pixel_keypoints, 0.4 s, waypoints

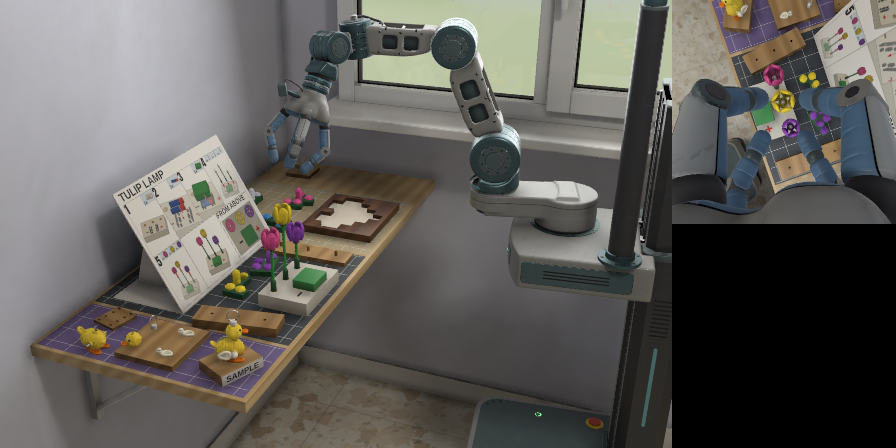R -100 -137 1837, -33 94 4, -10 -7 99, 51, tips 0 -35 158, 34 0 157, 0 35 157, -34 0 157. Base. Camera 967, -2 -91 -42

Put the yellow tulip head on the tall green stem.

R473320500456398497454398501t500500500i500500500m500501501r500500500 B499500500
